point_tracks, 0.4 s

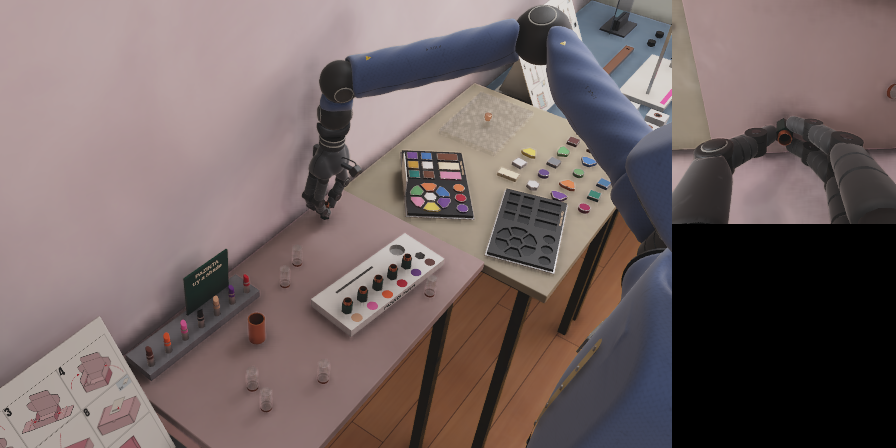R -25 -48 1816, -8 76 65, -66 44 -60, 10, tips 0 -20 176, 15 12 178, -15 13 177. Camera 1211, 4 -75 -66
0: (328.7, 164.0, 1.738)
1: (329.0, 200.9, 1.825)
2: (320.9, 206.1, 1.807)
3: (0.000, -0.020, 0.176)
4: (0.015, 0.012, 0.178)
5: (-0.015, 0.013, 0.177)

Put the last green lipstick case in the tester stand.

0: (341.4, 160.7, 1.708)
1: (339.5, 199.2, 1.792)
2: (334.8, 203.2, 1.779)
3: (0.000, -0.010, 0.173)
4: (0.015, 0.003, 0.175)
5: (-0.015, 0.007, 0.175)
